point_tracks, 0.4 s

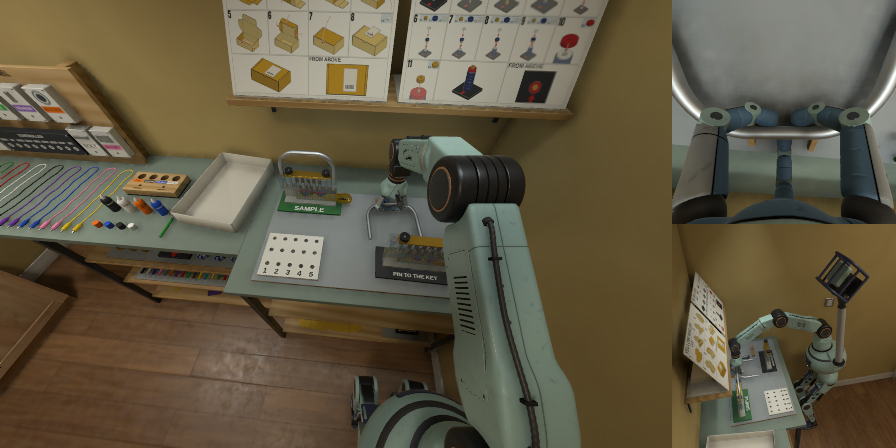R 199 -61 856, 0 60 80, -89 -37 28, 16, tips 0 -16 133, 15 9 133, -13 8 133. Base. Camera 665, 0 -60 -80
0: (393.7, 183.8, 0.759)
1: (391.7, 208.7, 0.851)
2: (382.7, 205.3, 0.861)
3: (0.000, -0.016, 0.133)
4: (0.015, 0.009, 0.133)
5: (-0.013, 0.008, 0.133)
base: (0.000, 0.000, 0.000)

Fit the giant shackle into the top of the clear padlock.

0: (397.5, 176.1, 0.714)
1: (394.9, 203.1, 0.806)
2: (385.6, 199.8, 0.816)
3: (0.000, -0.015, 0.133)
4: (0.014, 0.009, 0.133)
5: (-0.013, 0.008, 0.132)
